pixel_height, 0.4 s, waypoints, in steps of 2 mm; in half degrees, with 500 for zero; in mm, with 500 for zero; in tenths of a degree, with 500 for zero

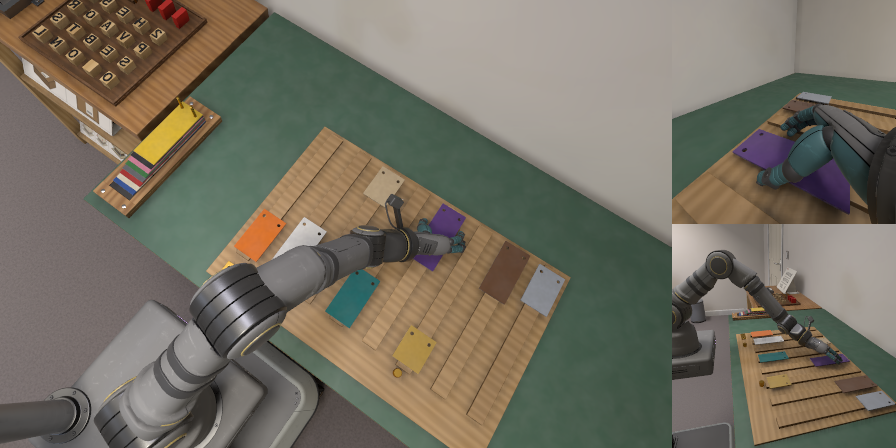R 252 823 293, 40 69 61, 88 -11 -46, 66, tips 12 0 104, 18 78 106, 3 79 106. Base. Camera 1702, 4 94 34, 100 -4 0

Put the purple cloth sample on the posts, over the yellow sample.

R440229436500500500499t500500500i500500500m500500500 B500500500
